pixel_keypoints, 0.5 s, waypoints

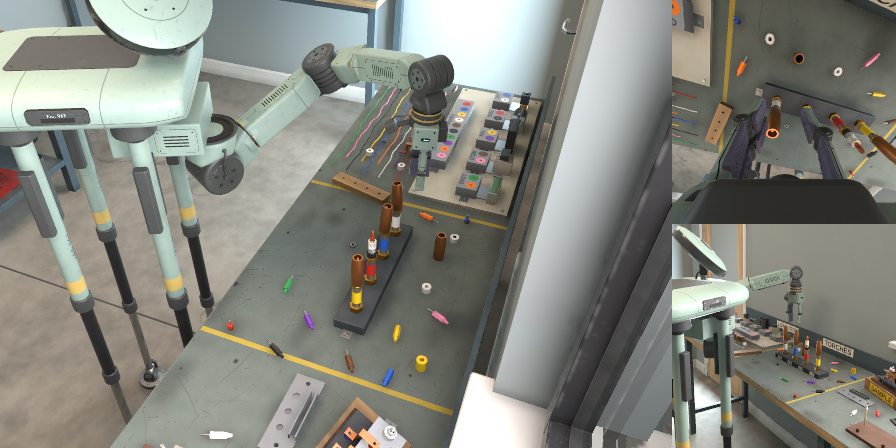R 188 -108 1355, 0 77 64, -9 64 -76, 44. Base. Camera 1854, 0 -77 -64

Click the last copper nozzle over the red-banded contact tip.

R612422521606473520606500521
